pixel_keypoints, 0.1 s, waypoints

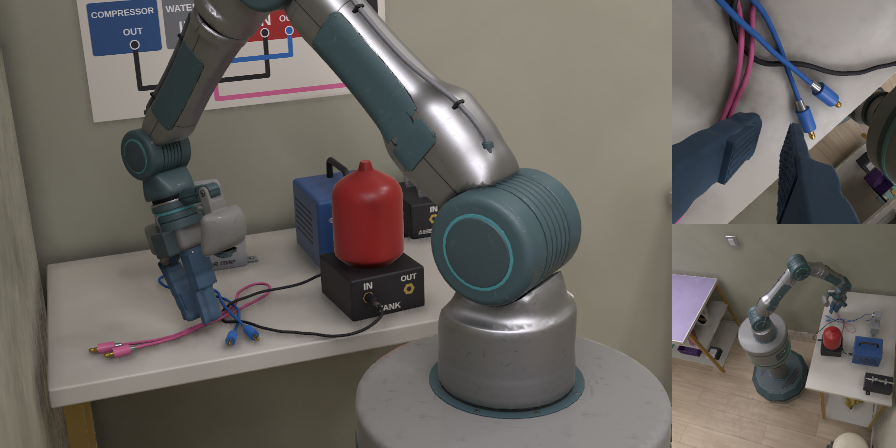R -187 131 1360, 28 95 11, 71 -13 -70, 20. Base. Camera 606, -5 -94 -33

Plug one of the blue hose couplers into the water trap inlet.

R348502494366619496384615498 B500500500
